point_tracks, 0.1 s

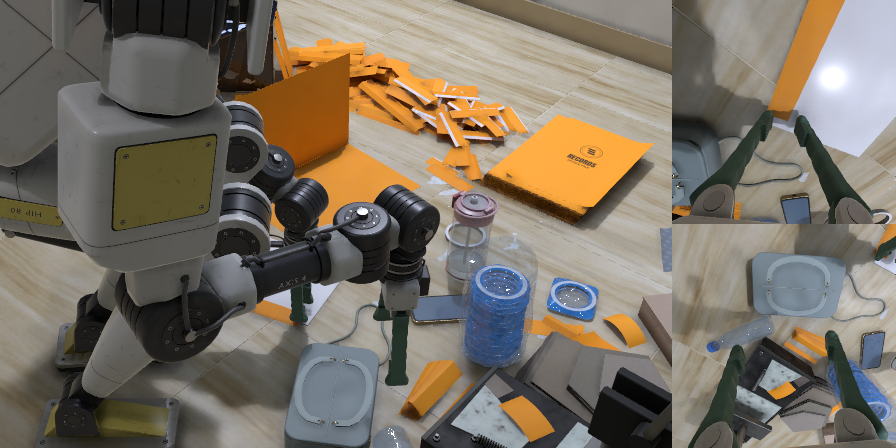R 85 189 1351, -4 79 61, -9 -61 78, 124. L -66 157 1668, -3 76 65, 19 -63 75, 35. Camera 1177, 3 -79 -61
0: (395.8, 286.7, 1.277)
1: (396.3, 379.1, 1.294)
2: (383.0, 312.1, 1.407)
10: (300.7, 258.8, 1.590)
11: (303.8, 294.8, 1.688)
12: (297.4, 314.9, 1.647)

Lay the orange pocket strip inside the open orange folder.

0: (395.9, 286.8, 1.277)
1: (396.4, 379.2, 1.294)
2: (383.1, 312.2, 1.407)
10: (294.8, 257.4, 1.592)
11: (300.5, 294.0, 1.690)
12: (290.0, 313.2, 1.650)
